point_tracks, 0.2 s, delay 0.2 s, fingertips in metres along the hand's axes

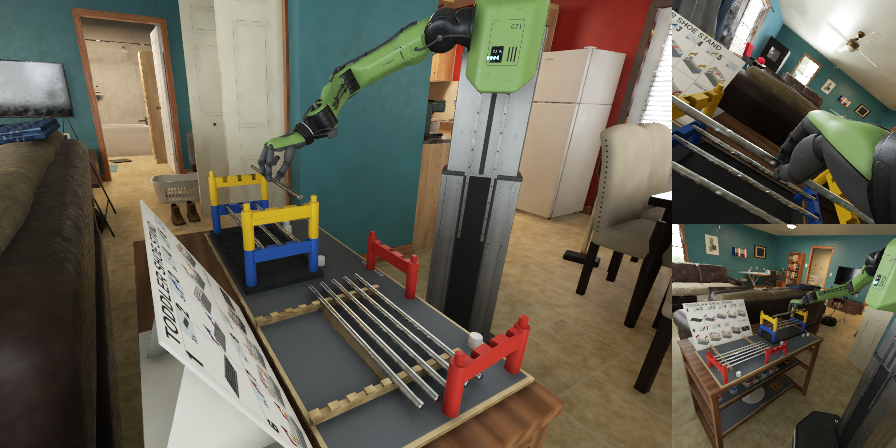R -173 -128 962, -30 94 17, -82 -16 -54, 7, tips 14 34 126, 20 56 127, 4 56 125, -10 40 66. Base. Camera 441, 3 -94 -34
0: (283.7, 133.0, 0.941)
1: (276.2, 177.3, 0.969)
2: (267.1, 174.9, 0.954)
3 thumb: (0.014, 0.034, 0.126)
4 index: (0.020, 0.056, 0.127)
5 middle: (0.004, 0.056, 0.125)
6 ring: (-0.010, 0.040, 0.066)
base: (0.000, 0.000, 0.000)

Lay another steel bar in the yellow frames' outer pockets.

0: (283.6, 138.7, 0.943)
1: (275.1, 182.3, 0.971)
2: (268.4, 180.7, 0.960)
3 thumb: (0.014, 0.048, 0.122)
4 index: (0.020, 0.048, 0.124)
5 middle: (0.005, 0.049, 0.122)
6 ring: (-0.010, 0.040, 0.065)
